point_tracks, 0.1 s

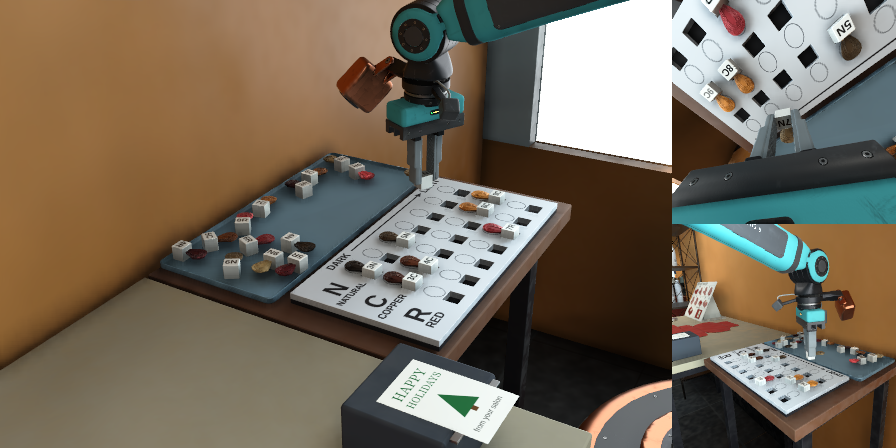R 135 -78 1260, 3 88 47, -86 26 -43, 21. Base. Camera 589, -3 -89 -46
0: (424.6, 97.5, 1.204)
1: (433.8, 169.0, 1.269)
2: (412.0, 175.2, 1.251)
base: (0.000, 0.000, 0.000)

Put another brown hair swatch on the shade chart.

0: (435.0, 115.8, 1.183)
1: (438.5, 187.3, 1.249)
2: (427.9, 194.8, 1.227)
